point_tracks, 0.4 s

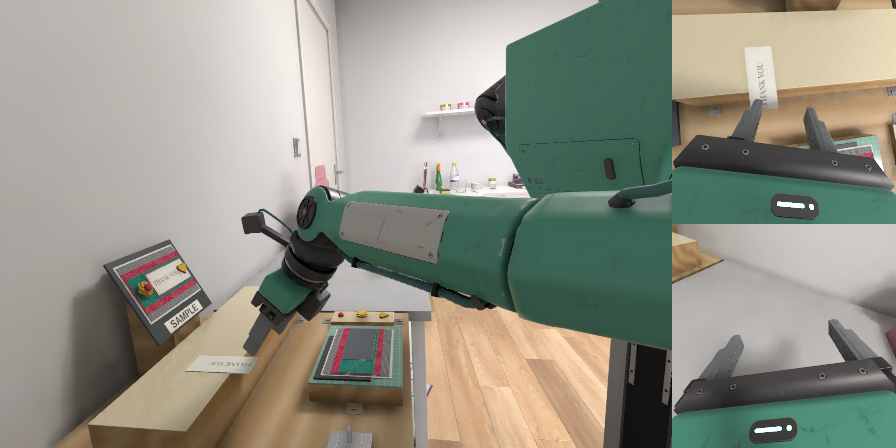R 142 27 1130, -94 35 4, -16 -54 83, 110. L -99 158 530, -47 79 40, 43 -19 88, 54. Base. Camera 354, -7 -98 -19
0: (418.2, 218.0, 1.125)
1: (387.2, 244.1, 1.076)
2: (375.8, 220.5, 1.184)
10: (302.1, 272.0, 0.482)
11: (280.1, 322.0, 0.563)
12: (249.7, 345.6, 0.498)
base: (0.000, 0.000, 0.000)

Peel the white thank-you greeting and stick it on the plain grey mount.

0: (418.2, 218.1, 1.125)
1: (387.2, 244.2, 1.076)
2: (375.8, 220.5, 1.184)
10: (285.5, 276.5, 0.484)
11: (254.6, 329.7, 0.552)
12: (231.5, 356.3, 0.482)
